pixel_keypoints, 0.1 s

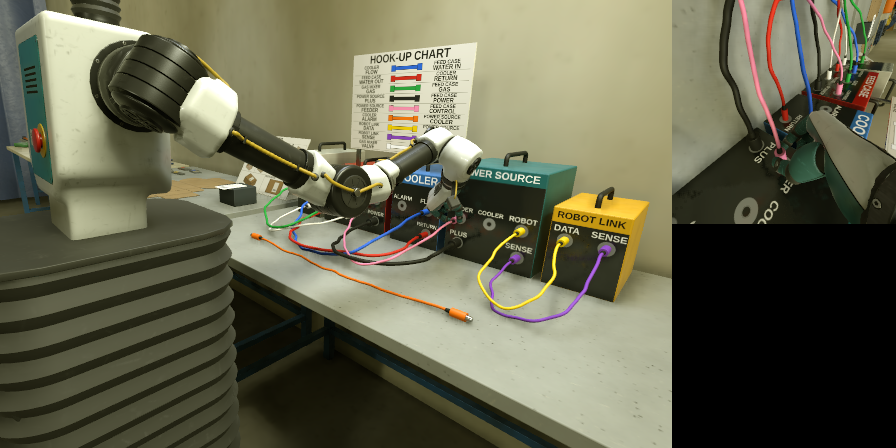R 315 -13 1014, 61 54 57, -74 15 66, 3, tips 17 35 124, 15 61 125, 7 45 63, -10 43 56, -22 42 51. Base. Camera 377, 3 -96 -28

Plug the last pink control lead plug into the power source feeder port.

R597451502621489505614490500t501534483i507464481m500500500r500500500l500500500 B500500500
